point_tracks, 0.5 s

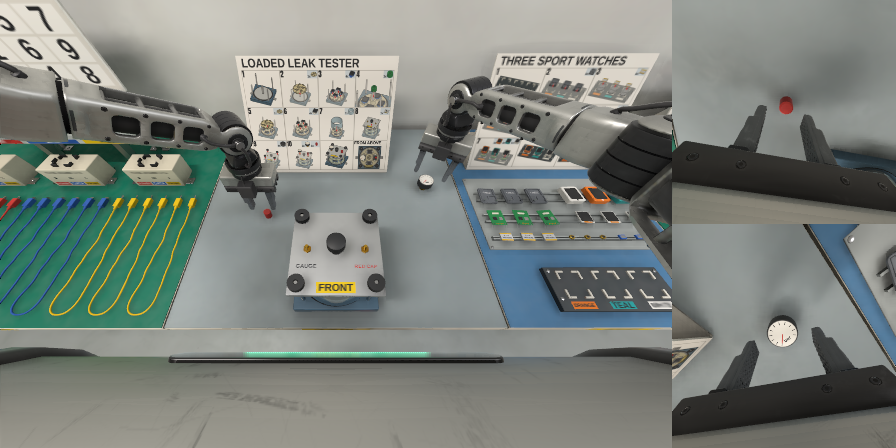R 267 -146 627, 0 53 85, 88 41 -25, 68. L -192 -52 583, 0 54 84, 100 1 0, 44. Base. Head 0 58. Camera 523, 0 -53 -85
0: (449.0, 133.3, 0.526)
1: (415.1, 165.4, 0.638)
2: (446.2, 176.3, 0.616)
10: (246.1, 169.0, 0.482)
11: (273.7, 203.3, 0.583)
12: (249.0, 203.1, 0.583)
base: (0.000, 0.000, 0.000)
head: (0.000, 1.012)

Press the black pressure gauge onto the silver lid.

0: (447.2, 135.3, 0.530)
1: (414.0, 166.6, 0.643)
2: (444.8, 177.4, 0.621)
10: (247.4, 170.5, 0.485)
11: (274.6, 204.1, 0.587)
12: (250.0, 204.0, 0.587)
head: (0.002, 1.012)
